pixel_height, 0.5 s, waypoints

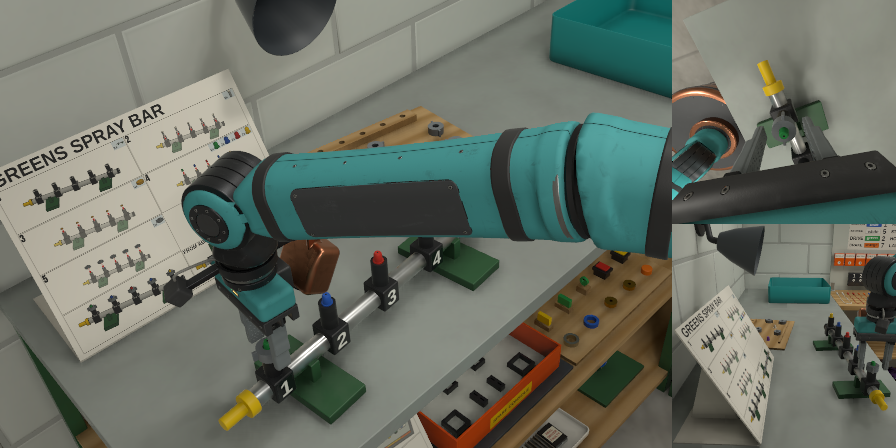R -155 664 626, 1 100 0, -61 0 79, 51. Base. Camera 782, -6 61 79, 99 10 0

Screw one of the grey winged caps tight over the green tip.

R266344118500382500500 B500500500
